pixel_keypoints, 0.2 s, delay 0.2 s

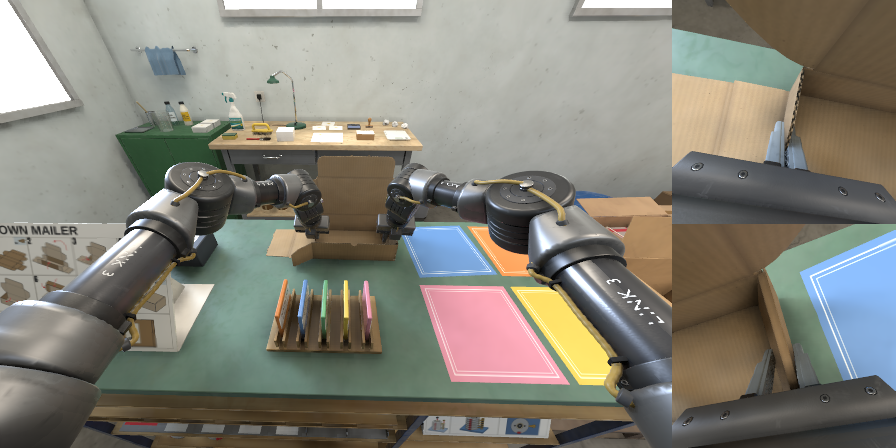R 188 52 781, 3 52 86, 99 7 -8, 26. L -75 42 823, 3 43 90, 100 5 -6, 2. Base. Head 6 38. Camera 562, 0 -79 -61

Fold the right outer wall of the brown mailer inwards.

R560500517549525514559526515 L476497509482520506479519505 B500500501
